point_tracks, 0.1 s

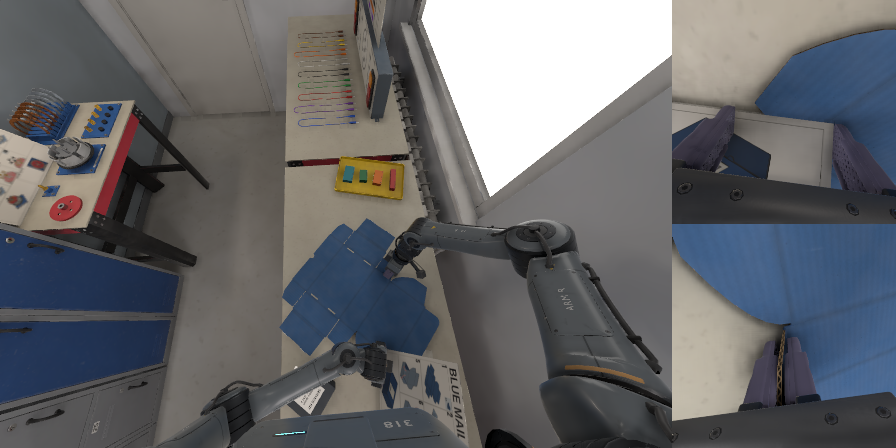R 210 199 900, -19 63 76, -58 55 -60, 10. L 153 480 770, 26 51 82, 20 -86 47, 94. Base. Head -4 67. Camera 924, 0 -39 -92
0: (399.4, 257.2, 0.809)
1: (388.9, 270.0, 0.909)
2: (385.6, 275.0, 0.891)
10: (375.6, 362.4, 0.672)
11: (381.3, 344.1, 0.797)
12: (377.8, 382.4, 0.743)
base: (0.000, 0.000, 0.000)
head: (-0.072, 1.174)

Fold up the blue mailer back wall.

0: (400.1, 253.6, 0.810)
1: (389.0, 266.1, 0.911)
2: (386.7, 269.5, 0.899)
10: (375.4, 368.7, 0.667)
11: (380.9, 350.8, 0.792)
12: (377.3, 389.8, 0.735)
